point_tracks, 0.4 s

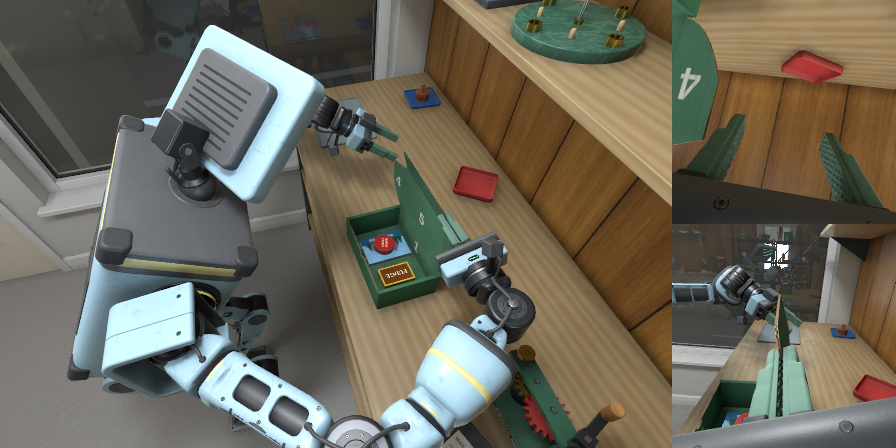R 212 -7 721, -28 -73 62, 91 -41 -8, 2. L 150 -205 988, 89 38 25, 15 -77 63, 67. Base. Camera 816, -4 -64 -77
0: (476.9, 269.7, 0.647)
1: (439.6, 221.6, 0.722)
2: (450.1, 217.0, 0.721)
10: (351.7, 125.4, 0.958)
11: (392.6, 135.3, 1.016)
12: (390.8, 156.3, 0.961)
base: (0.000, 0.000, 0.000)

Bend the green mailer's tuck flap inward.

0: (464.7, 279.0, 0.661)
1: (431.6, 231.8, 0.741)
2: (437.9, 225.1, 0.729)
10: (352.0, 125.5, 0.958)
11: (392.8, 135.4, 1.016)
12: (391.0, 156.4, 0.961)
